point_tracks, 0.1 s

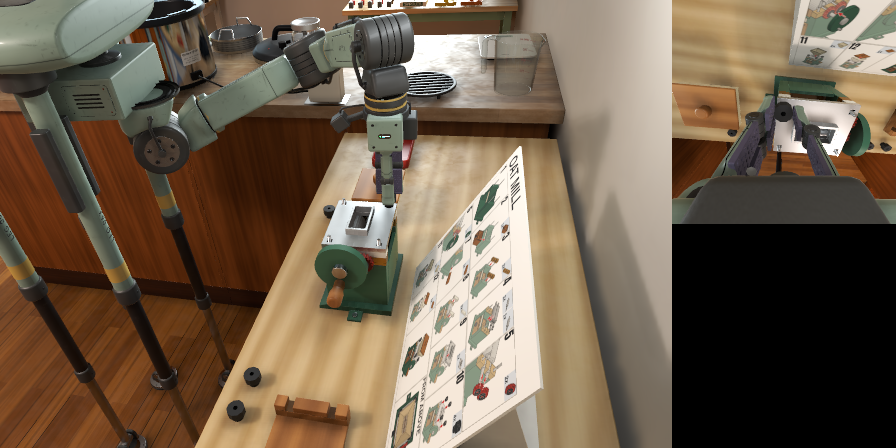R 89 -58 856, 9 80 60, -14 60 -79, 23. Base. Camera 645, -9 -80 -60
0: (385.4, 122.9, 0.784)
1: (388.4, 181.4, 0.873)
2: (386.9, 195.4, 0.839)
base: (0.000, 0.000, 0.000)

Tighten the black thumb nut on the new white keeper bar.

0: (385.7, 122.5, 0.786)
1: (393.2, 183.0, 0.867)
2: (382.4, 192.7, 0.847)
